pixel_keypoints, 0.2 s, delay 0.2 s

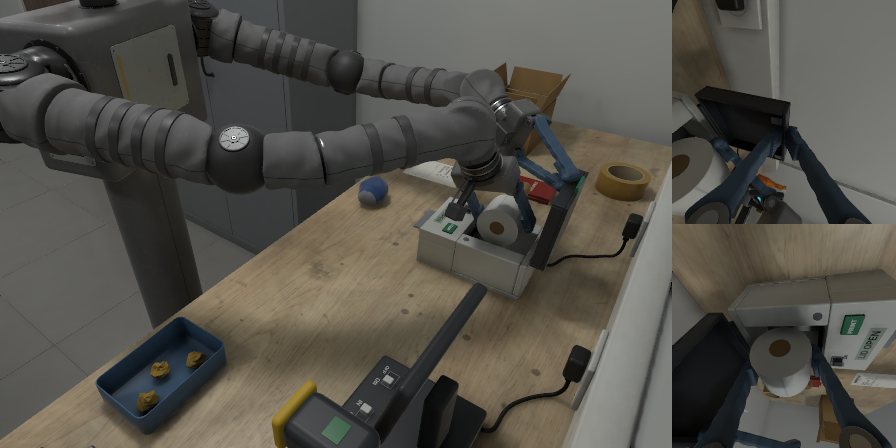R 311 -9 876, 47 53 70, -77 -13 62, 74. L 385 -74 792, 40 73 -56, 12 -64 -76, 4. Camera 617, -1 -82 -58

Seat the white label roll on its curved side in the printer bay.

R647476538683533540641524528 L683366501730427504725439499
